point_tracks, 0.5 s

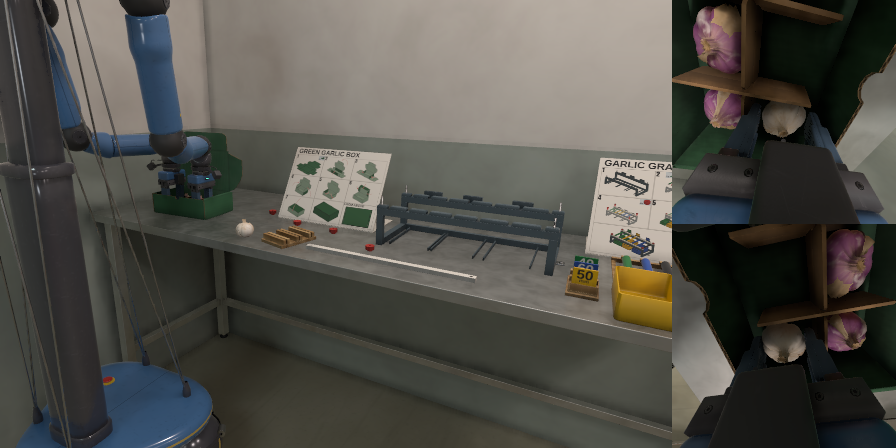R -495 -65 1666, -4 96 29, 43 -25 87, 51. L -624 -84 1725, -4 96 29, -42 24 -87, 58. Base. Camera 435, 1 -96 -27
0: (200.3, 173.5, 1.631)
1: (195.1, 207.5, 1.635)
2: (208.2, 203.4, 1.697)
10: (170.8, 170.1, 1.691)
11: (165.0, 203.1, 1.691)
12: (180.0, 199.1, 1.760)
base: (0.000, 0.000, 0.000)

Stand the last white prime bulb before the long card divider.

0: (200.1, 169.5, 1.628)
1: (193.4, 204.1, 1.625)
2: (209.3, 199.3, 1.700)
10: (170.4, 166.1, 1.687)
11: (164.6, 199.1, 1.687)
12: (179.7, 195.2, 1.756)
